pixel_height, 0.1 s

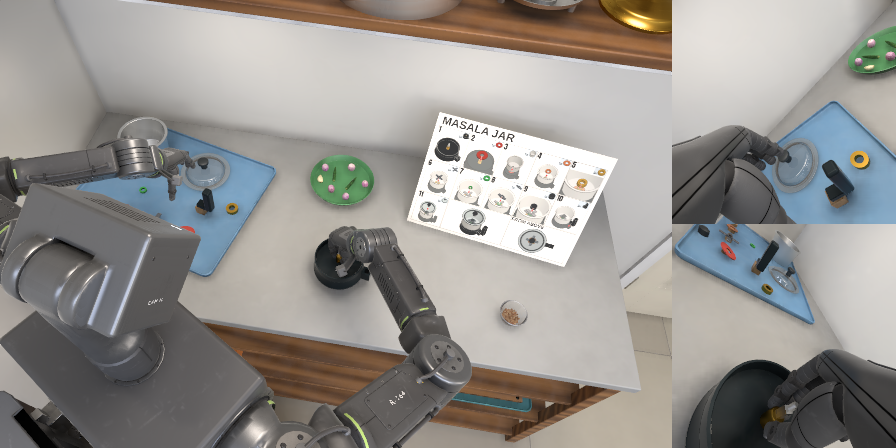R 56 1011 573, 0 100 -1, -55 1 83, 9, tips 12 26 104, 20 48 106, 5 48 105, -8 34 48, -18 35 43. L -317 901 703, 0 100 0, -27 0 -96, 81, tips 13 10 103, 18 -89 104, 3 -90 105, -11 -90 102, -24 -88 86. Base. Camera 1082, 4 83 55, 100 -5 0

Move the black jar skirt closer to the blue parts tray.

R318236072501526500491t503513496i498491497m500496498r500500500l500500500 L181179180 B500500500
